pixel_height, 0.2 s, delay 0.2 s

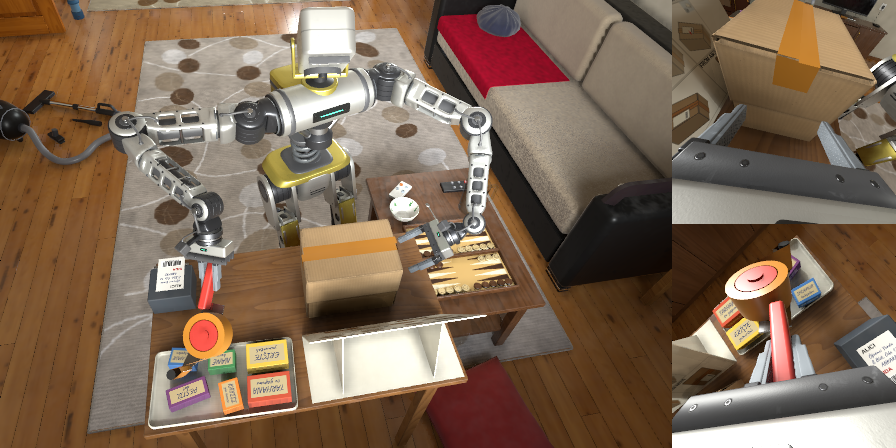R -275 996 637, -2 88 -47, -96 11 25, 22. L 256 1082 813, -86 49 -17, -19 0 98, 100. Base. Camera 1215, 3 76 65, 100 -4 0

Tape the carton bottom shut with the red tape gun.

R206291170461524517478 L406253131501501499500 B500500500
